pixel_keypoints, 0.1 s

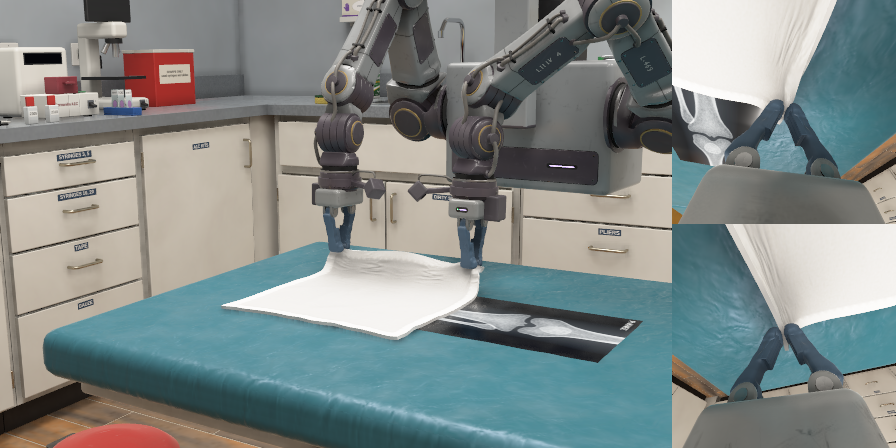R 5 31 1399, 0 99 15, -57 12 -81, 2. L 199 52 1275, -1 99 14, 57 -11 82, 2. Base. Camera 344, -2 -98 -19

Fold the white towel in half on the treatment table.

R502414499505524497498526500 L636426498636547497630549500
